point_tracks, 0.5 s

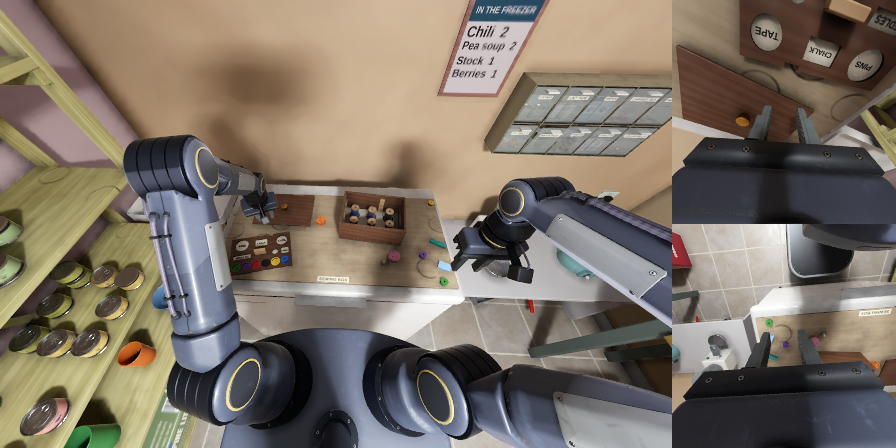R 302 97 520, 0 60 80, -100 -3 2, 38. L -265 -29 844, -9 39 92, -94 29 -21, 35. Base. Head 2 53. Camera 737, 0 -60 -80
0: (494.7, 236.2, 0.423)
1: (477.9, 265.1, 0.519)
2: (452.4, 264.2, 0.520)
10: (257.3, 199.9, 0.734)
11: (257.3, 217.2, 0.838)
12: (272.0, 213.2, 0.850)
base: (0.000, 0.000, 0.000)
head: (0.036, 0.926)

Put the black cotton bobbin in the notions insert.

0: (494.6, 236.1, 0.424)
1: (477.8, 265.0, 0.519)
2: (452.4, 264.1, 0.521)
10: (252.3, 180.3, 0.815)
11: (250.8, 200.8, 0.911)
12: (262.8, 194.3, 0.932)
